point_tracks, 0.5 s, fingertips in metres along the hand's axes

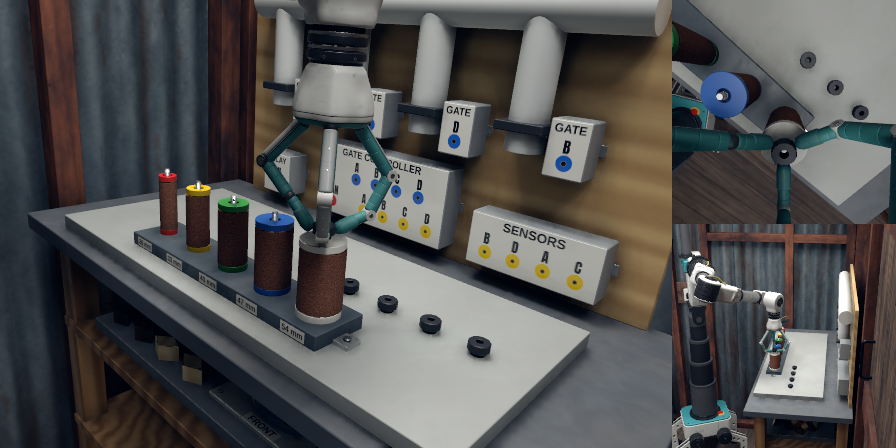R -15 31 599, -8 94 32, 85 23 -47, 26, tips 0 -19 167, 17 10 167, -17 9 168. Base. Camera 1196, 7 -94 -32
0: (329.2, 144.6, 0.560)
1: (304.1, 245.7, 0.610)
2: (338.9, 256.2, 0.588)
3 thumb: (0.000, -0.019, 0.167)
4 index: (0.017, 0.010, 0.167)
5 middle: (-0.017, 0.009, 0.168)
base: (0.000, 0.000, 0.000)

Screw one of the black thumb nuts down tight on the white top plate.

0: (329.2, 144.3, 0.560)
1: (303.2, 255.5, 0.581)
2: (338.2, 246.2, 0.616)
3 thumb: (0.000, -0.022, 0.167)
4 index: (0.020, 0.011, 0.167)
5 middle: (-0.019, 0.011, 0.167)
